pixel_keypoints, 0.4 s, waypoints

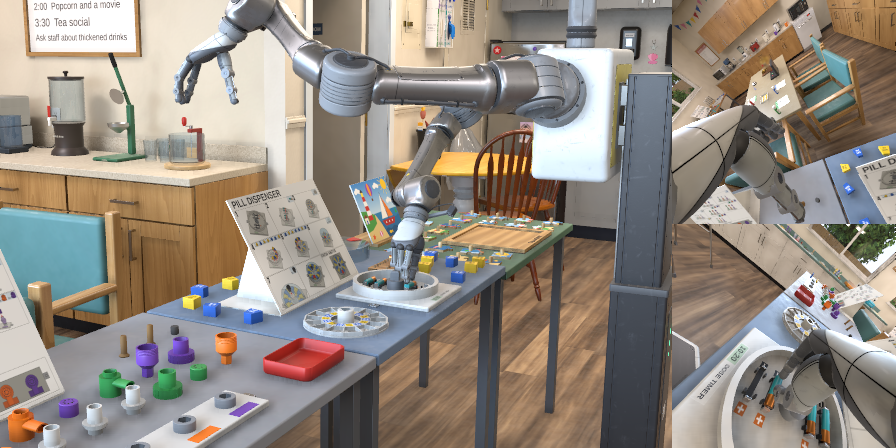R 188 134 2129, -1 98 19, -48 17 -86, 2, tips 17 40 131, 17 69 135, 7 47 78, -11 44 69. L -278 -279 1851, 0 98 19, 96 6 -28, 104, tips 9 10 133, 25 -112 135, 6 -113 135, -11 -113 131. Base. Camera 600, 0 -98 -20

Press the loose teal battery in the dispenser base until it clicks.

R573514502576581504570586499t498490503i498506501m500500502r500500502 L373228500 B500500500
